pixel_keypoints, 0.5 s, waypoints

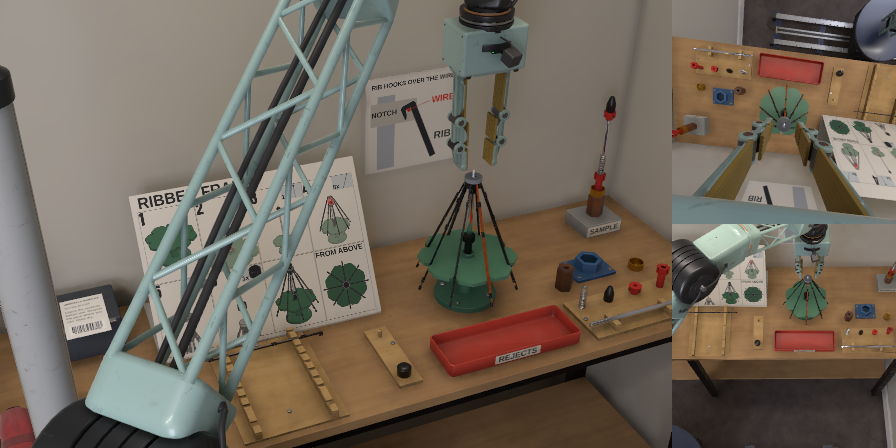R 248 -128 1583, 1 85 52, -94 19 -29, 46. Camera 1036, -1 -85 -52

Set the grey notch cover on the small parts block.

R641322511
